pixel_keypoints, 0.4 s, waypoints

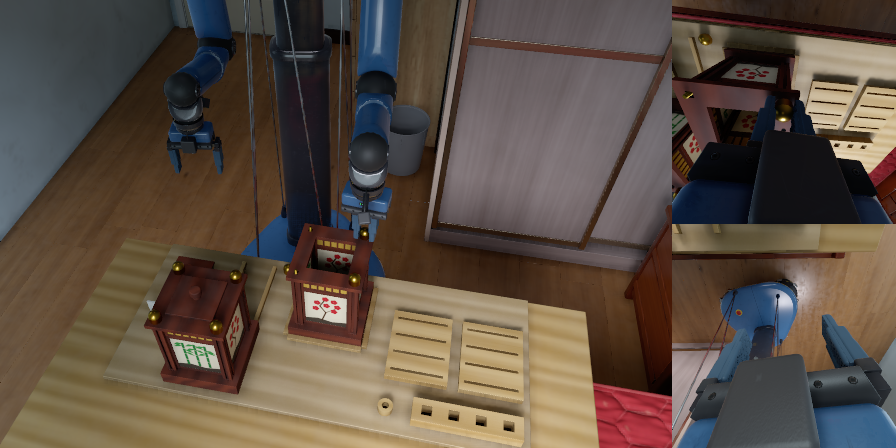R -339 -142 1457, 0 69 72, -100 -2 2, 94. L 63 18 1276, 0 69 72, 96 21 -20, 23. Base. Camera 1940, 0 -69 -72

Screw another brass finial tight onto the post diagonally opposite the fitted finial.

R355355500 L530453502533514504523512501 B500500500
